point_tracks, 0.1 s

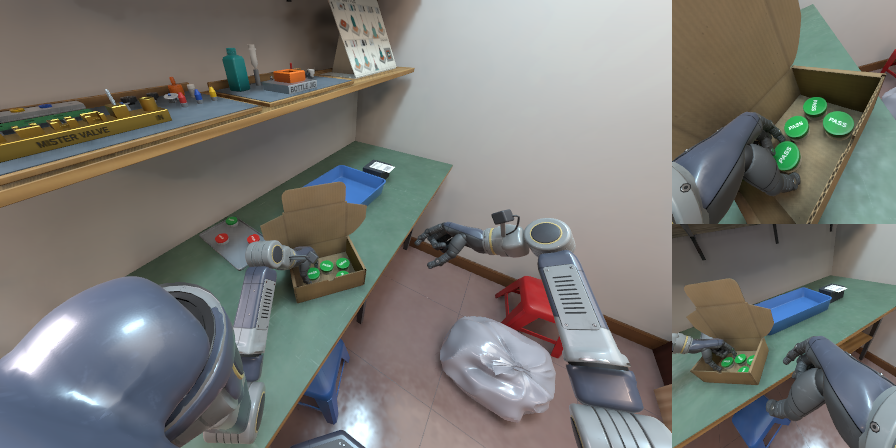R 232 73 586, -70 59 39, -13 -65 75, 41, tips 15 8 124, 15 85 126, 7 43 75, -10 40 66, -21 39 60. L -76 160 736, 24 77 59, -24 63 -74, 35, tips 15 -12 124, 15 -81 126, 6 -43 73, -10 -40 64, -22 -40 57. Base. Head 31 40. Camera 627, 0 -76 -65
0: (467.9, 223.7, 0.540)
1: (429.9, 260.2, 0.563)
2: (419.8, 242.8, 0.609)
3: (0.015, 0.008, 0.124)
4: (0.015, 0.085, 0.126)
5: (0.007, 0.043, 0.075)
6: (-0.010, 0.040, 0.066)
7: (-0.021, 0.039, 0.060)
10: (299.3, 245.9, 0.665)
11: (309.0, 279.2, 0.716)
12: (314.3, 265.8, 0.756)
13: (0.015, -0.012, 0.124)
14: (0.015, -0.081, 0.126)
15: (0.006, -0.043, 0.073)
16: (-0.010, -0.040, 0.064)
17: (-0.022, -0.040, 0.057)
base: (0.000, 0.000, 0.000)
head: (0.548, 0.706)

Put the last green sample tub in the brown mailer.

0: (467.9, 223.6, 0.539)
1: (429.9, 260.3, 0.563)
2: (419.8, 242.8, 0.609)
5: (0.007, 0.043, 0.074)
10: (299.3, 245.9, 0.665)
11: (309.0, 279.2, 0.715)
12: (314.3, 265.8, 0.756)
13: (0.015, -0.013, 0.124)
15: (0.006, -0.043, 0.074)
16: (-0.010, -0.040, 0.066)
17: (-0.022, -0.040, 0.059)
